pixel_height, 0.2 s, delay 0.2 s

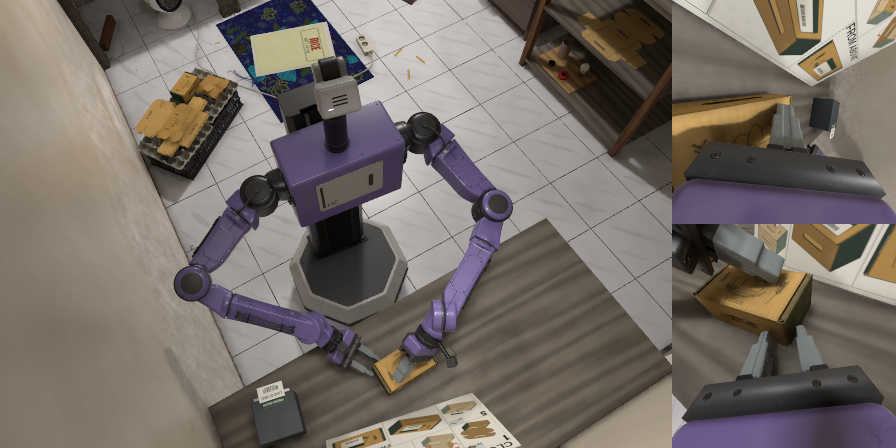R -2 1455 278, 77 50 -40, -46 0 -89, 35. L 71 1406 239, -55 56 -62, -61 -77 -16, 0. Base. Camera 1480, -6 89 44, 100 7 0

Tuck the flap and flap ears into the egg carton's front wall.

R371368023500500500499 L397375066501501500500 B500500500
